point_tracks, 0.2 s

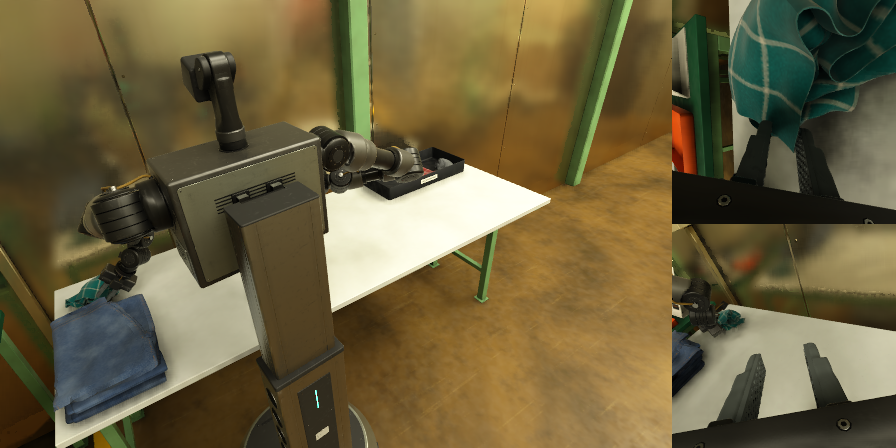R -246 -99 1437, -88 21 43, 31 -44 84, 38. L -841 259 1432, -67 70 23, 70 50 51, 24. Base. Camera 964, -7 -84 -54
0: (295.0, 187.6, 1.385)
1: (263.9, 198.9, 1.413)
2: (271.1, 192.7, 1.461)
10: (121.4, 272.0, 1.405)
11: (109.3, 296.9, 1.444)
12: (97.2, 291.9, 1.421)
base: (0.000, 0.000, 0.000)

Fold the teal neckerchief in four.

0: (294.9, 187.6, 1.384)
1: (263.7, 198.9, 1.412)
2: (271.0, 192.7, 1.461)
10: (121.1, 272.0, 1.404)
11: (107.4, 296.2, 1.440)
12: (98.3, 292.5, 1.423)
